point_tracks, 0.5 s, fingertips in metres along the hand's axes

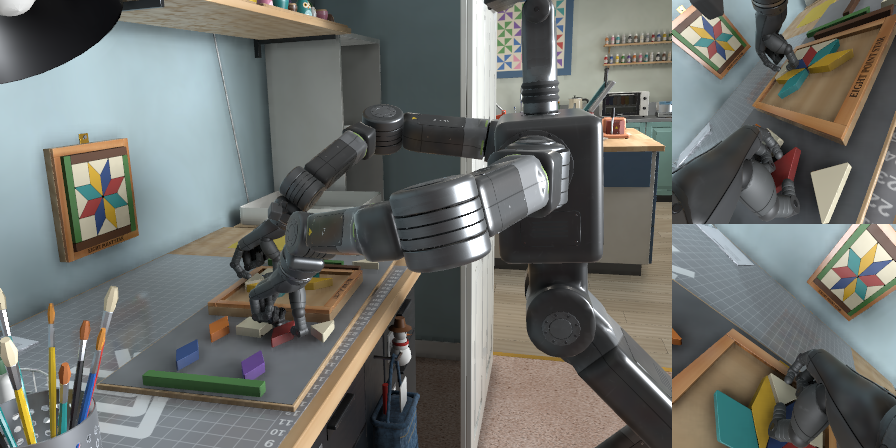R -163 120 1275, 4 98 22, -95 -2 30, 17, tips 17 24 107, 18 68 108, 6 45 63, -10 42 56, -22 41 51. L -88 191 1057, 4 97 22, 69 13 -71, 18, tips 17 -24 107, 17 -70 108, 6 -43 74, -10 -40 66, -22 -39 60. Base. Camera 1302, -4 -97 -22
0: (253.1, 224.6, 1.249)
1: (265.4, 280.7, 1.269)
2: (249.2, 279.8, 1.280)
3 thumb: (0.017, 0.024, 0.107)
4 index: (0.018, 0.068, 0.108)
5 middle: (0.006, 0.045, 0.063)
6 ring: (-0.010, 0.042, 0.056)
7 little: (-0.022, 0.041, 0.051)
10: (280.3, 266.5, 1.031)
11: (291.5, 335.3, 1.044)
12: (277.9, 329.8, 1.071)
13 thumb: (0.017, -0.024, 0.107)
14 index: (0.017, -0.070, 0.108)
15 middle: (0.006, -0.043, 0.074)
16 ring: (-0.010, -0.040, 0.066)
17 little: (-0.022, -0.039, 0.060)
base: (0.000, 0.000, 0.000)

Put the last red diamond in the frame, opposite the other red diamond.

0: (254.4, 224.8, 1.248)
1: (266.9, 281.0, 1.268)
2: (250.2, 280.1, 1.280)
3 thumb: (0.017, 0.023, 0.107)
4 index: (0.018, 0.069, 0.108)
7 little: (-0.021, 0.040, 0.052)
10: (280.3, 265.8, 1.030)
11: (288.8, 333.6, 1.048)
12: (280.5, 330.3, 1.064)
13 thumb: (0.018, -0.034, 0.103)
14 index: (0.019, -0.059, 0.103)
15 middle: (0.006, -0.043, 0.069)
16 ring: (-0.010, -0.040, 0.061)
17 little: (-0.020, -0.039, 0.056)
